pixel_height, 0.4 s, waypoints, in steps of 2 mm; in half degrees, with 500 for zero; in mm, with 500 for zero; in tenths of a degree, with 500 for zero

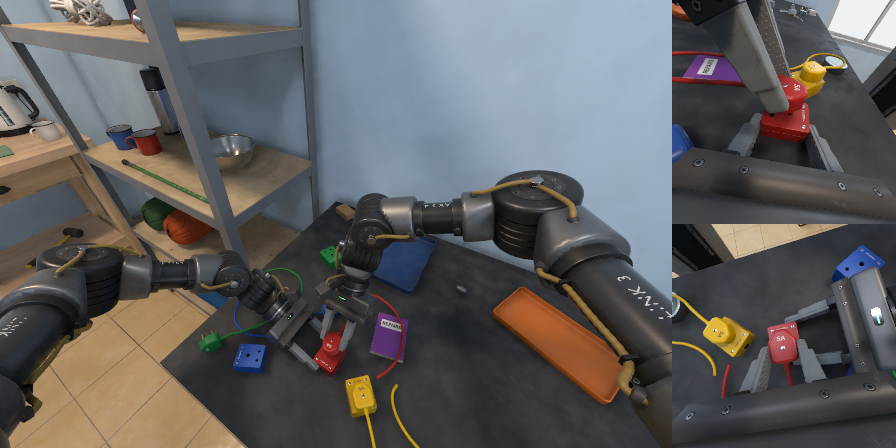R -4 561 288, -27 86 -43, -84 1 54, 37. L -31 611 283, 75 45 -49, -55 0 -84, 59. Base. Camera 1430, 0 64 77, 100 0 0

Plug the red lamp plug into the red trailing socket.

R333339430501500501464 L321351409500500500490 B500500500
